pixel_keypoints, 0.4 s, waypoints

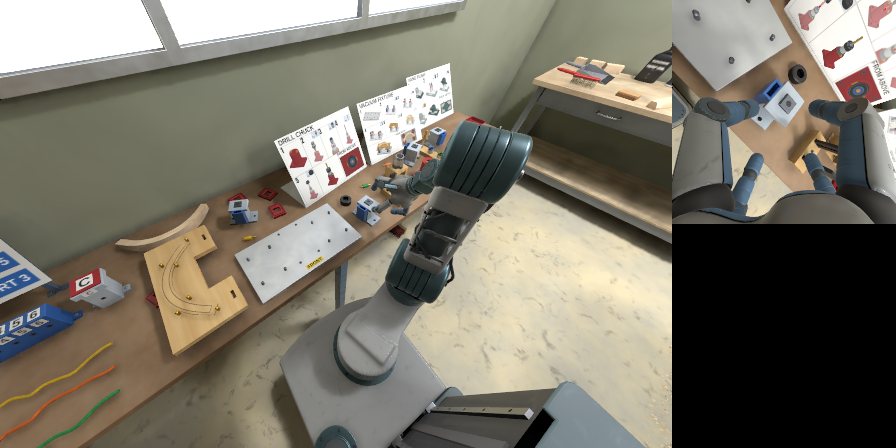R 180 -91 830, -34 14 93, 68 -65 34, 93, tips 0 -56 158, 56 0 158, 0 56 158, -56 0 158. Base. Head -33 51. Camera 1552, 0 -63 -78

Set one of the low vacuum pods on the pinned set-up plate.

R574462498539480483556459492t500500500i500500500m500500500r500500500
